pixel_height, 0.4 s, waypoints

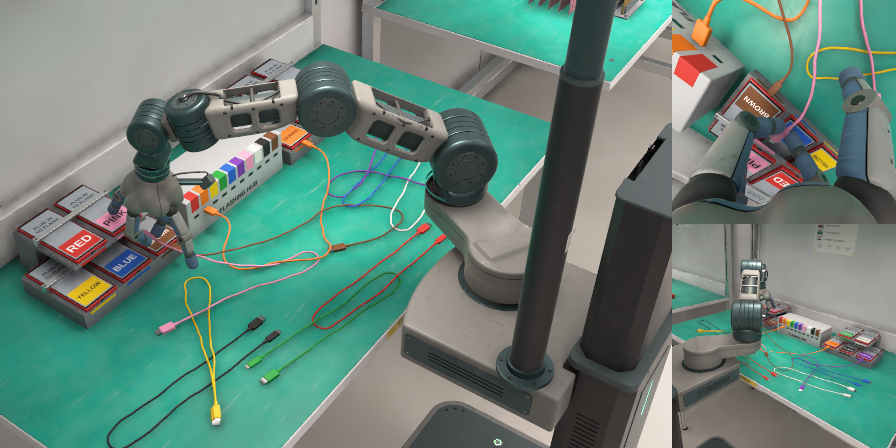R -342 1104 1284, -15 98 10, -58 0 -82, 5, tips 0 -11 156, 99 0 155, 0 13 157, -97 0 156. Base. Camera 1201, 0 64 77, 100 0 0

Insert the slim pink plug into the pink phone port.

R139228095499498502495t500529478i500500500m500456461r500500500 B500500500
